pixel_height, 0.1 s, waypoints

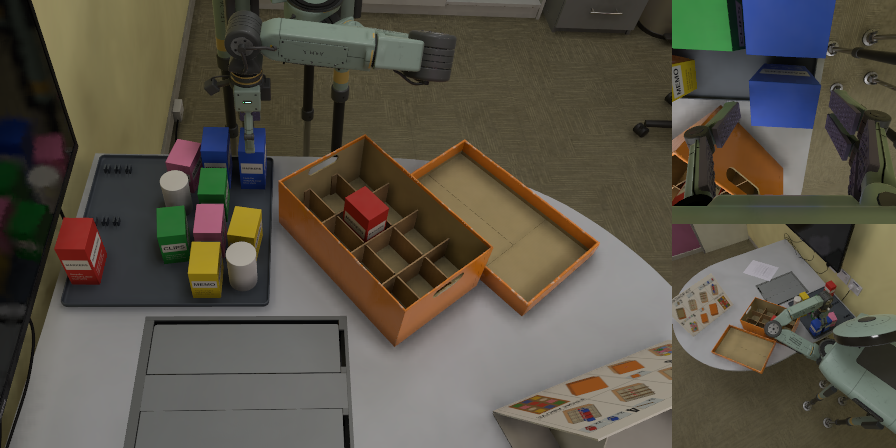R -127 946 988, 0 100 0, -8 0 100, 90. Base. Camera 1098, 5 79 62, 100 -6 0

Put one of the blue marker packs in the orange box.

R251140123500507500500 B500500500
